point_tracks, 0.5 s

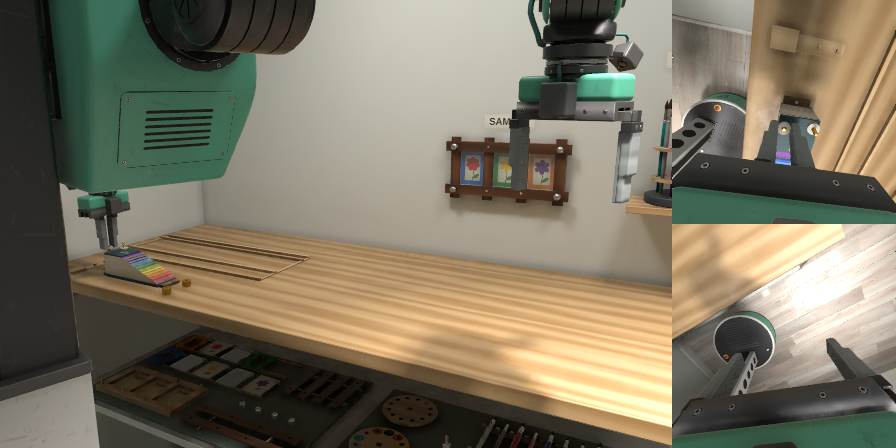R 262 -44 648, 1 98 22, 66 16 -73, 110. L -549 46 1379, 2 97 23, 51 -21 84, 16. Base. Camera 424, -1 -98 -22
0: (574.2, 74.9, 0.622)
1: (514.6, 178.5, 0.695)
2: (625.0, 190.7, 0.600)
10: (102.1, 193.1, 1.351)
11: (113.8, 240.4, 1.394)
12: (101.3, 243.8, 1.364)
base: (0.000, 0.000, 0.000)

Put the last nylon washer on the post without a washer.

0: (574.1, 74.9, 0.621)
1: (514.5, 178.4, 0.695)
2: (625.0, 190.7, 0.600)
10: (102.6, 197.5, 1.354)
11: (113.2, 244.9, 1.393)
12: (102.9, 247.8, 1.369)
